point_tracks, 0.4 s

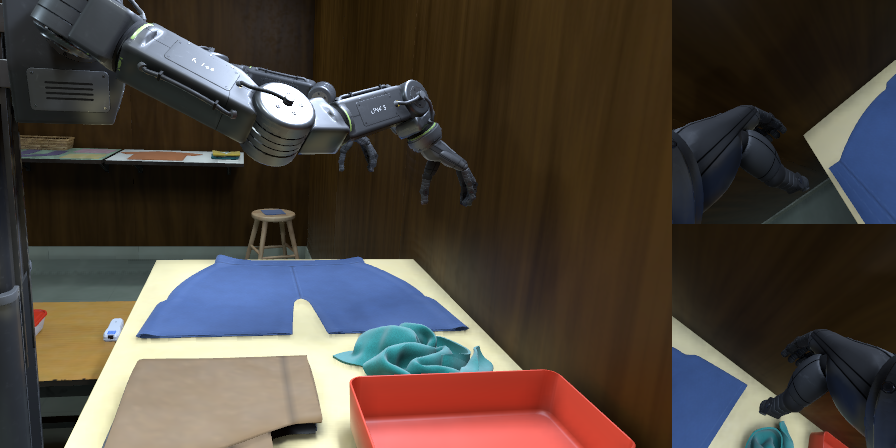R 208 -48 1097, -4 97 23, 99 0 17, 65, tips 13 1 104, 18 78 105, 3 78 105, -10 79 102, -23 80 90. L 54 -148 1494, -4 97 23, -99 -1 -16, 65, tips 13 -1 105, 18 -78 106, 3 -79 105, -10 -79 102, -23 -80 90. Base. Camera 454, 4 -97 -23
0: (449.1, 135.1, 1.069)
1: (422.4, 197.9, 1.089)
2: (464.7, 198.4, 1.104)
3: (0.013, 0.001, 0.104)
4: (0.018, 0.078, 0.105)
5: (0.003, 0.078, 0.105)
6: (-0.010, 0.079, 0.102)
7: (-0.023, 0.080, 0.090)
10: (357.9, 119.8, 1.467)
11: (339.4, 166.0, 1.487)
12: (371.4, 166.7, 1.501)
13: (0.013, -0.001, 0.105)
14: (0.018, -0.078, 0.106)
15: (0.003, -0.079, 0.105)
16: (-0.010, -0.079, 0.102)
17: (-0.023, -0.080, 0.090)
base: (0.000, 0.000, 0.000)

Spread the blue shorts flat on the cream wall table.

0: (447.3, 162.6, 1.081)
1: (420.7, 224.3, 1.101)
2: (462.8, 224.5, 1.115)
3: (0.013, 0.000, 0.104)
4: (0.017, 0.078, 0.105)
7: (-0.023, 0.081, 0.090)
10: (356.8, 140.1, 1.479)
11: (338.4, 185.7, 1.499)
12: (370.3, 186.2, 1.513)
13: (0.013, 0.000, 0.105)
14: (0.018, -0.079, 0.106)
15: (0.003, -0.078, 0.105)
16: (-0.010, -0.078, 0.102)
17: (-0.023, -0.081, 0.089)
